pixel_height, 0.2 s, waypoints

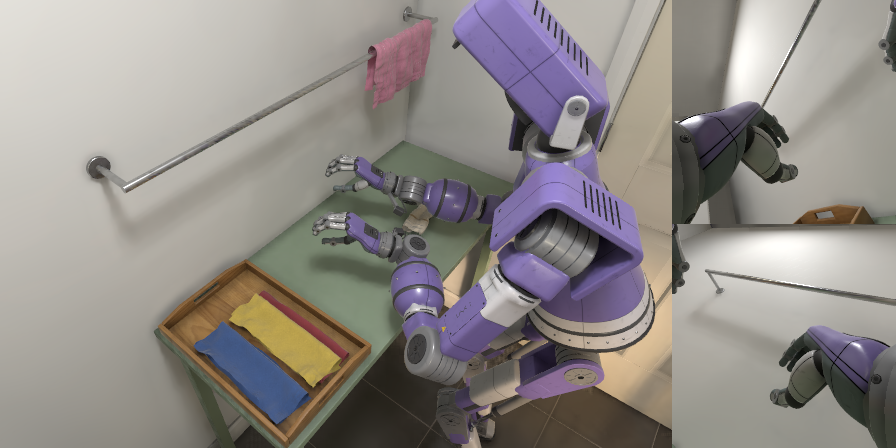R -23 771 1023, -93 35 12, -34 -94 5, 38, tips 15 20 124, 21 74 125, 4 74 125, -13 73 122. L -49 770 810, -93 34 12, 34 94 -4, 37, tips 15 -21 124, 21 -73 125, 4 -73 125, -13 -74 122. Base. Camera 972, -1 68 74, 100 2 0

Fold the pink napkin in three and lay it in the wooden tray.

R333179200500500500501t500500500 L322232201500500500501t500500500r500500500 B500495487
